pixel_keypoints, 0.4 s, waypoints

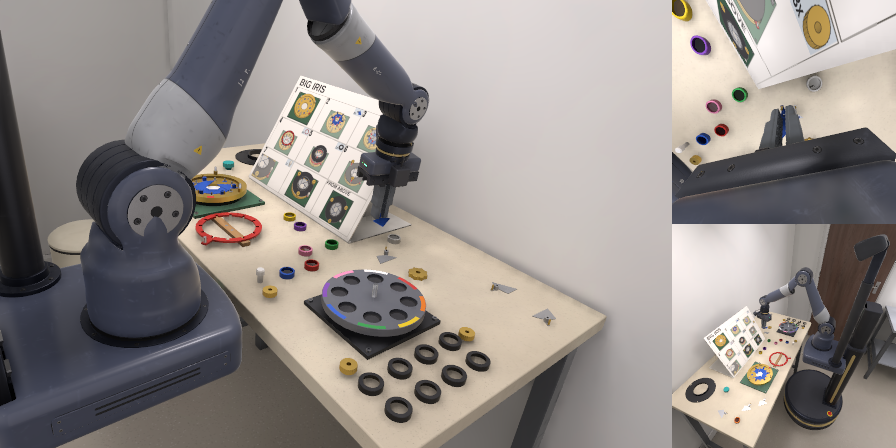R 87 -25 963, -14 85 50, 88 -12 46, 8. Base. Camera 468, 9 -90 -43

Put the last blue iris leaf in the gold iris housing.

R480369573471448574480448564 B500500500
